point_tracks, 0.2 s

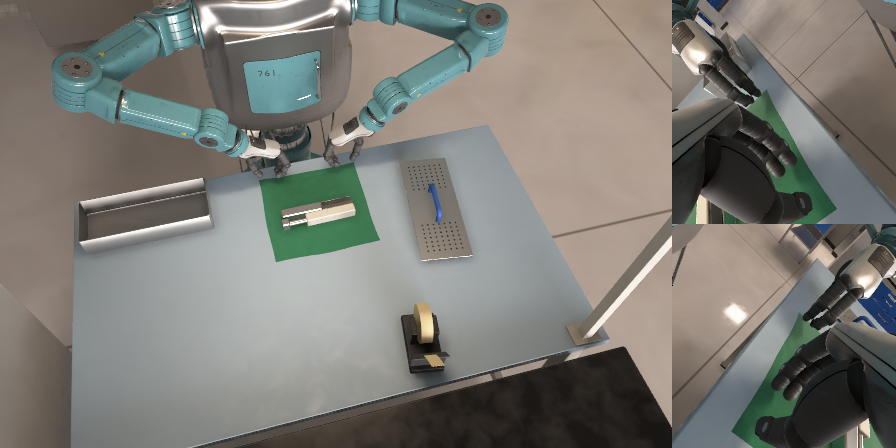R -167 -130 1403, 2 57 82, 97 -20 11, 28, tips 15 25 124, 21 68 125, 4 69 125. L 20 -168 1430, 0 57 82, 97 -19 13, 28, tips 15 -25 124, 21 -68 126, 4 -68 125. Base. Camera 1935, -1 -57 -82
0: (261.4, 137.3, 1.304)
1: (258.0, 172.6, 1.400)
2: (277.2, 168.9, 1.406)
3: (0.015, 0.025, 0.124)
4: (0.021, 0.068, 0.125)
5: (0.004, 0.069, 0.125)
10: (343.8, 122.6, 1.332)
11: (352.2, 155.2, 1.433)
12: (333.9, 158.4, 1.427)
13: (0.015, -0.025, 0.124)
14: (0.021, -0.068, 0.126)
15: (0.004, -0.068, 0.125)
base: (0.000, 0.000, 0.000)

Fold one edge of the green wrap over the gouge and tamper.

0: (261.9, 140.9, 1.314)
1: (258.5, 175.8, 1.410)
2: (277.7, 172.0, 1.415)
5: (0.004, 0.068, 0.125)
10: (344.2, 126.0, 1.339)
11: (352.6, 158.1, 1.441)
12: (334.3, 161.3, 1.434)
14: (0.021, -0.069, 0.126)
